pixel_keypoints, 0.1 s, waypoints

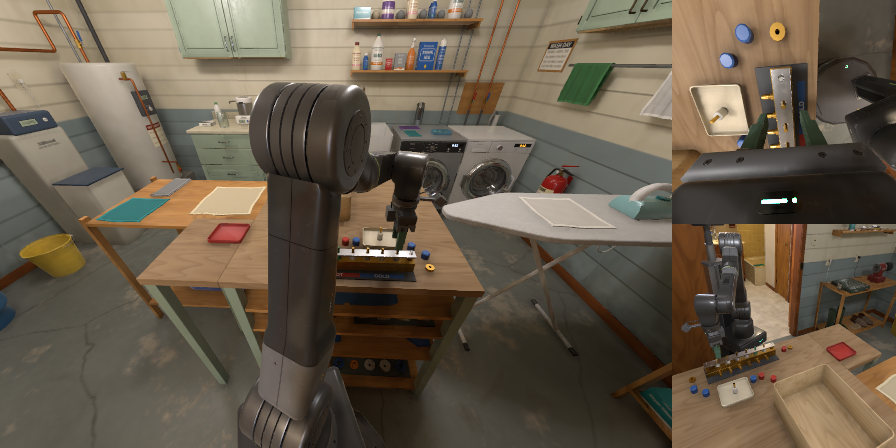R 184 49 671, 1 82 58, -5 58 -82, 46. Base. Camera 1415, 0 -81 -58

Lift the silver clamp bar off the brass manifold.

R527472510524513509525534510 B501500500
